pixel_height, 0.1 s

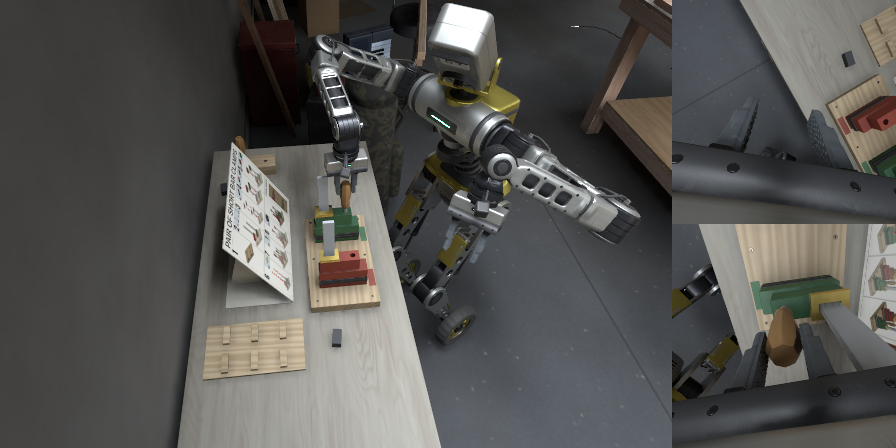R 21 873 939, 0 100 0, -98 0 -20, 33. L 269 769 627, -24 91 -34, -81 0 59, 53. Base. Camera 1102, 0 74 68, 100 1 0

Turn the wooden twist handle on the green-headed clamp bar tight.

R344188228500559500467 L460250332 B500500500
